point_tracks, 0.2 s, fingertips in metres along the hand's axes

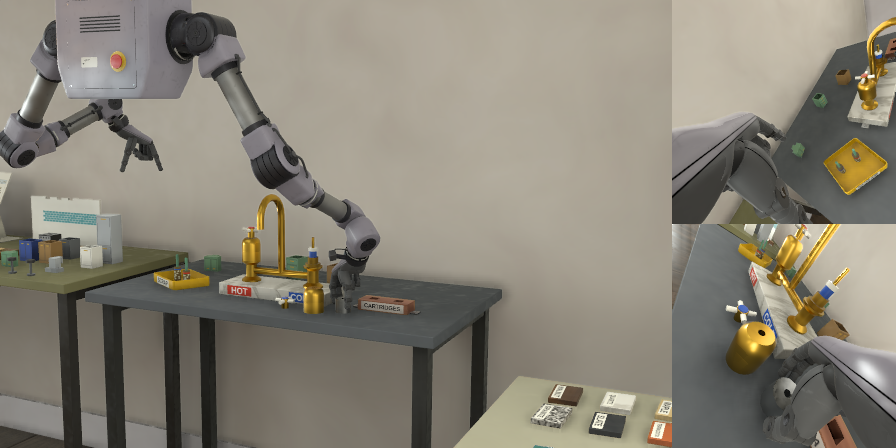R 17 210 2298, 0 99 14, -37 -13 92, 54, tips 15 12 124, 24 81 125, 5 81 125, -11 40 66, -27 37 59. L -602 -174 2638, 0 99 14, -86 7 -51, 71, tips 15 12 123, 26 -105 125, 5 -44 74, -11 -40 66, -27 -38 59. Base. Camera 561, 0 -99 -14
0: (341.3, 257.0, 2.281)
1: (346.6, 303.8, 2.264)
2: (336.3, 297.9, 2.332)
3 thumb: (0.015, 0.012, 0.124)
4 index: (0.024, 0.081, 0.125)
5 middle: (0.005, 0.081, 0.125)
6 ring: (-0.011, 0.040, 0.066)
7 little: (-0.027, 0.037, 0.059)
10: (139.0, 127.7, 2.621)
11: (125.9, 167.3, 2.615)
12: (154.6, 166.1, 2.662)
13 thumb: (0.015, 0.012, 0.123)
14 index: (0.026, -0.105, 0.125)
15 middle: (0.005, -0.044, 0.074)
16 ring: (-0.011, -0.040, 0.066)
17 little: (-0.027, -0.038, 0.059)
base: (0.000, 0.000, 0.000)

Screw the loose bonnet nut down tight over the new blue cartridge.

0: (341.3, 256.8, 2.280)
1: (345.9, 303.3, 2.267)
2: (336.8, 298.1, 2.328)
3 thumb: (0.015, 0.018, 0.124)
4 index: (0.024, 0.076, 0.125)
5 middle: (0.005, 0.076, 0.125)
10: (139.0, 127.7, 2.621)
11: (125.8, 167.3, 2.615)
12: (154.6, 166.1, 2.662)
13 thumb: (0.015, 0.013, 0.123)
15 middle: (0.005, -0.043, 0.074)
